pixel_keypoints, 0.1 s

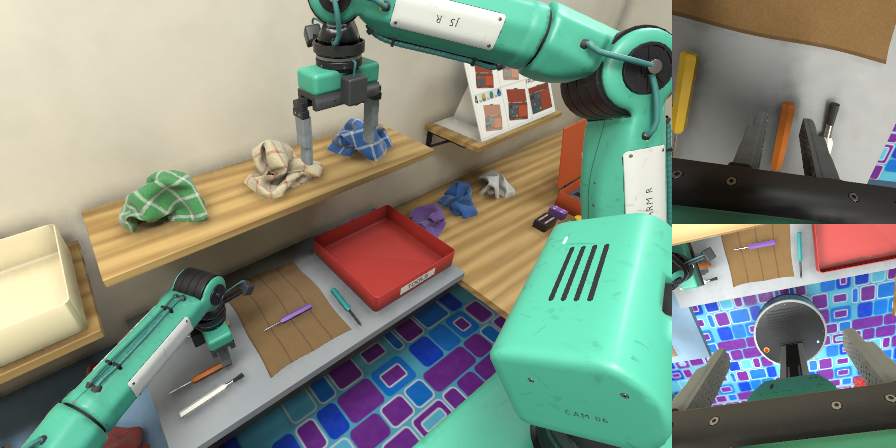R 5 -124 586, 1 79 61, 81 -36 46, 110. L -250 285 817, 2 79 61, 56 50 -66, 32. Base. Camera 1605, -1 -79 -61

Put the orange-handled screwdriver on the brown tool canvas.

R502262500468398500534366500 L362650481380714483372688484 B500500500
